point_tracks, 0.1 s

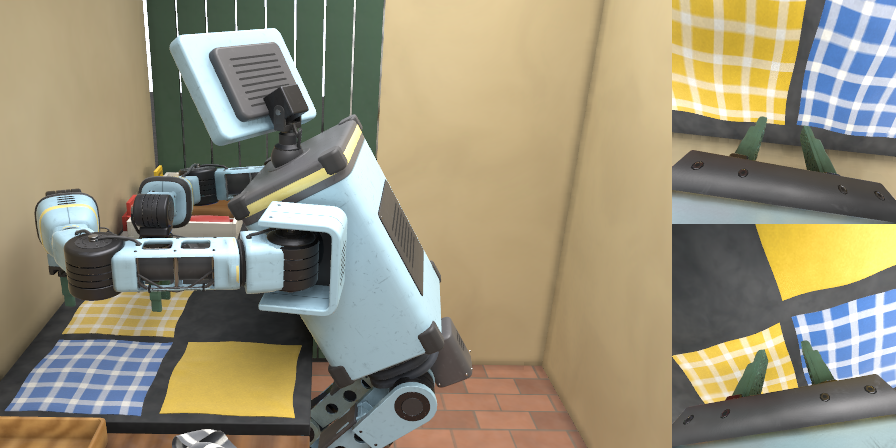R -384 167 1397, -2 94 35, -7 35 -93, 47. L -574 156 1406, -4 93 36, -8 36 -93, 47. Base. Camera 1569, 3 -93 -36
0: (156.2, 248.5, 1.355)
1: (165.1, 292.0, 1.429)
2: (155.0, 306.1, 1.366)
10: (69.0, 243.7, 1.363)
11: (68.0, 300.9, 1.375)
12: (82.1, 286.8, 1.438)
base: (0.000, 0.000, 0.000)

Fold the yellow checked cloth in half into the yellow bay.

0: (157.9, 248.5, 1.380)
1: (166.9, 291.2, 1.454)
2: (157.5, 305.1, 1.391)
10: (72.1, 244.6, 1.386)
11: (71.3, 300.8, 1.398)
12: (84.7, 286.9, 1.461)
